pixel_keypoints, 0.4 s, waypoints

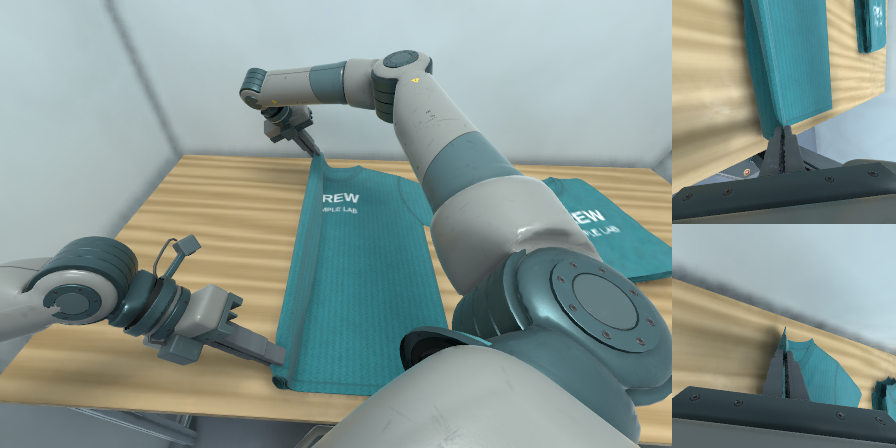R -66 -224 846, 44 34 83, 89 -30 -35, 5. L -96 205 420, 61 57 54, 79 -41 -46, 4. Base. Head -42 45. Camera 535, 0 -70 -71

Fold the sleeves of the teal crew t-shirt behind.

R440372533460408531468401527 L345666572418701555407707560 B500500500 E501500
